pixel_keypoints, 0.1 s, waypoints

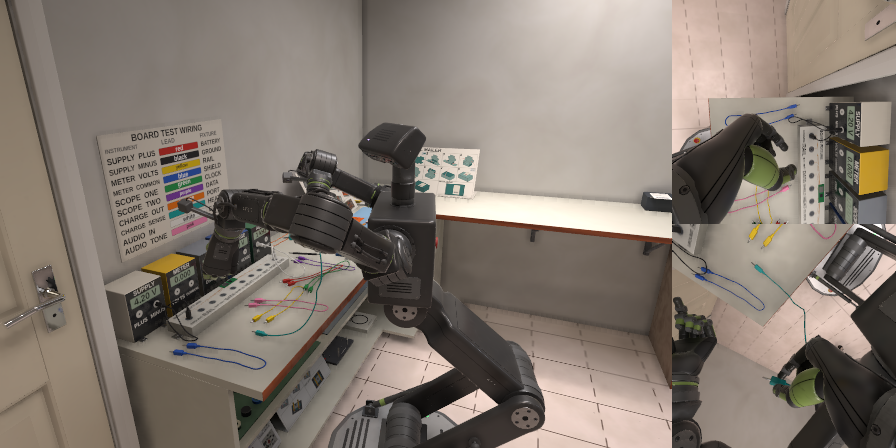R -92 26 1002, -34 47 -81, 22 88 41, 1, tips 15 35 125, 16 57 126, 7 44 64, -11 43 57, -22 42 51. L -315 105 1061, -36 27 89, 11 -94 32, 12, tips 15 -28 124, 15 -66 125, 6 -43 74, -10 -40 66, -22 -39 60. Base. Camera 665, -2 -95 -32

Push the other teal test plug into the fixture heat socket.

R480508515464541516466548513t501511497i501490497m500500500r500500500l501499500 L379546500376549501373572499t500500500i500500500m500500500r500500500l500500499 B500499500
